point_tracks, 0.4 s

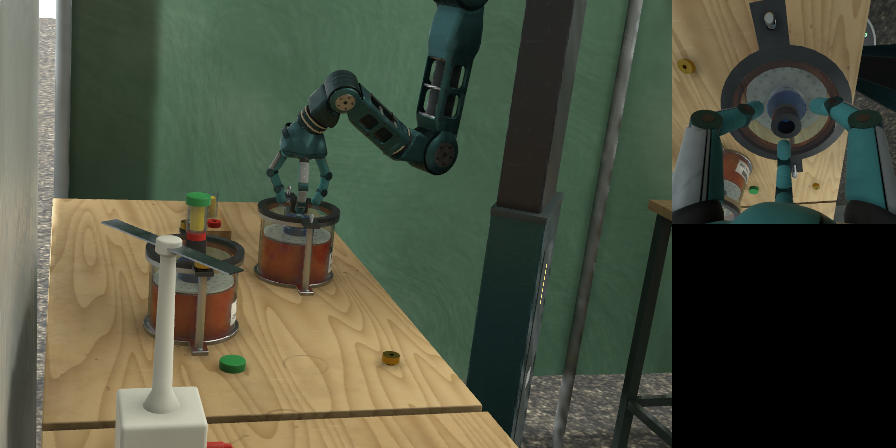R -75 -48 1914, -10 95 30, 92 21 -34, 62, tips 0 -36 152, 37 21 152, -34 20 151. Base. Camera 660, 9 -95 -28
0: (302.9, 140.9, 1.878)
1: (279.0, 195.2, 1.928)
2: (316.0, 203.3, 1.900)
3: (0.000, -0.036, 0.152)
4: (0.037, 0.021, 0.152)
5: (-0.034, 0.020, 0.151)
base: (0.000, 0.000, 0.000)

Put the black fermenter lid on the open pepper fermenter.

0: (303.2, 133.9, 1.873)
1: (278.9, 188.4, 1.924)
2: (317.1, 196.7, 1.895)
4: (0.034, 0.020, 0.153)
5: (-0.039, 0.022, 0.154)
